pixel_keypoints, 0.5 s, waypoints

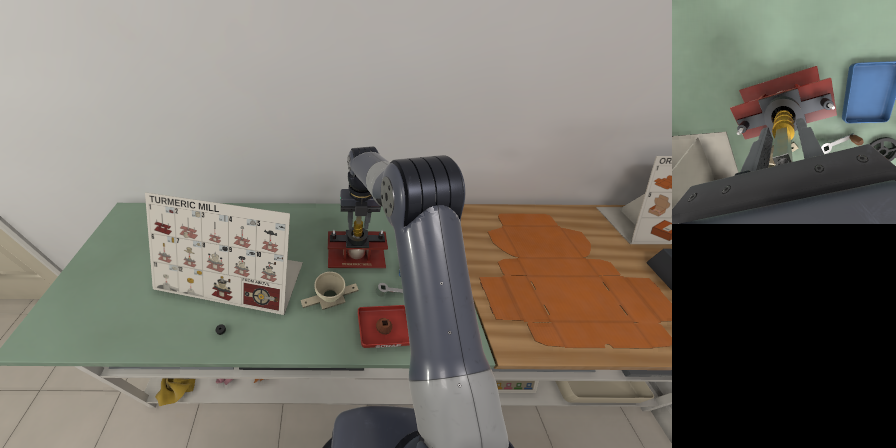R 68 1 880, 0 70 72, 100 0 0, 37. Base. Camera 781, 0 -70 -71

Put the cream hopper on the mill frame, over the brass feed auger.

R525443478 B500500500
